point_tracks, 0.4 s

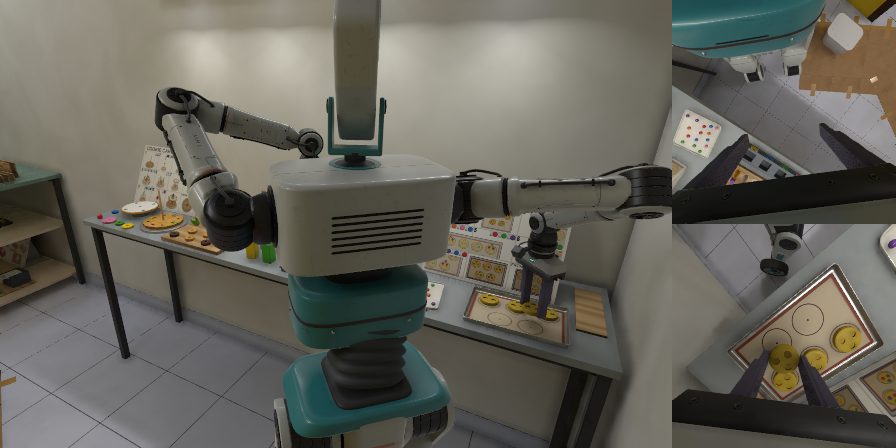R 547 229 1124, 7 91 40, -28 -37 89, 54. L -67 42 1078, -1 93 38, -96 10 -25, 128. Base. Camera 688, 1 -93 -38
0: (537.7, 268.0, 1.076)
1: (541.9, 313.2, 1.091)
2: (522.9, 298.6, 1.156)
10: (309.1, 195.7, 1.033)
11: (282.2, 241.7, 1.059)
12: (336.6, 235.8, 1.096)
base: (0.000, 0.000, 0.000)

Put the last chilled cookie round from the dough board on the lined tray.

0: (537.0, 275.7, 1.063)
1: (541.4, 320.7, 1.080)
2: (521.4, 306.8, 1.141)
10: (309.2, 195.7, 1.033)
11: (282.2, 241.6, 1.059)
12: (336.7, 235.7, 1.097)
